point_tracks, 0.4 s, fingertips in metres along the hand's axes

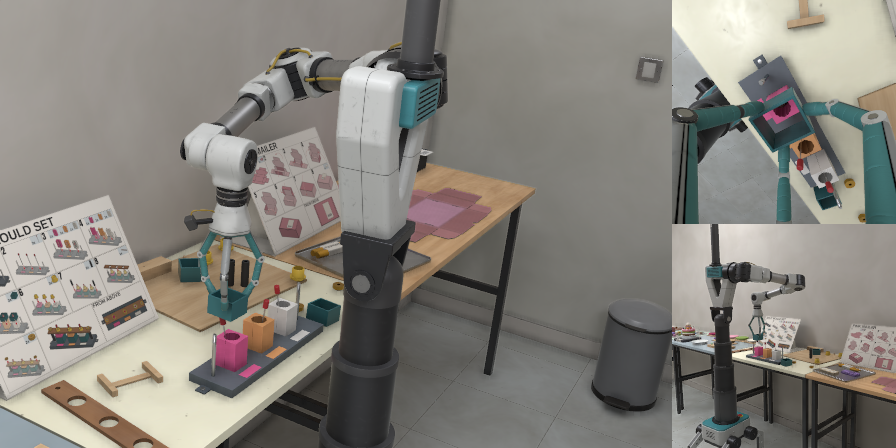R -217 147 1649, -9 93 36, 0 -36 93, 53, tips 0 -34 198, 26 16 198, -31 18 199. Base. Camera 1705, 9 -93 -35
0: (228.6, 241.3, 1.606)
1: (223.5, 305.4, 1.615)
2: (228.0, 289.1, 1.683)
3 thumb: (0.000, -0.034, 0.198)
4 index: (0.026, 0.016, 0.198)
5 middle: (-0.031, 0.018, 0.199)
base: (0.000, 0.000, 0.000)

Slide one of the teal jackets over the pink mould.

0: (233.0, 258.6, 1.626)
1: (228.3, 320.1, 1.641)
2: (231.7, 306.7, 1.696)
3 thumb: (0.000, -0.002, 0.189)
4 index: (-0.009, -0.004, 0.185)
5 middle: (0.009, -0.011, 0.182)
